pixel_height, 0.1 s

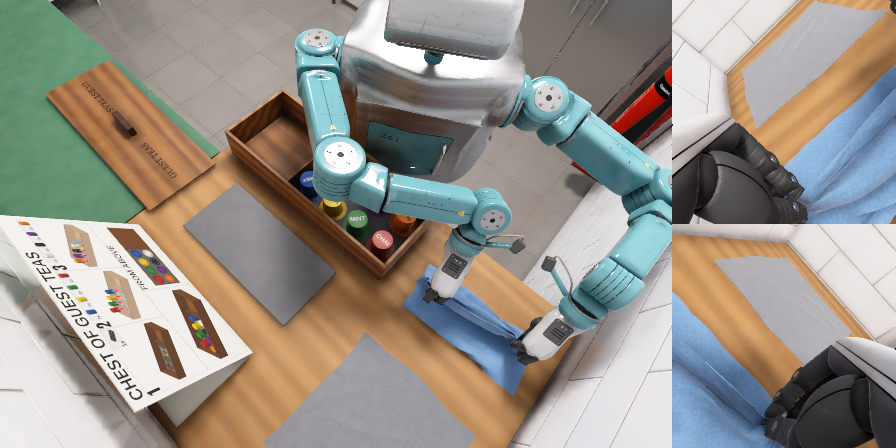R 245 790 222, -1 100 0, -57 0 -82, 0, tips 15 44 122, 21 54 124, 3 52 123. L 402 795 113, 0 100 0, 64 0 77, 0, tips 14 -38 125, 22 -49 125, 4 -47 124. Base. Camera 844, 3 90 43, 100 -3 0

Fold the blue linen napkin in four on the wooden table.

R440285071501499500500t505531482i499478489m501491495 L522339062500501500500t506460477i495527485m501510493 B500500500
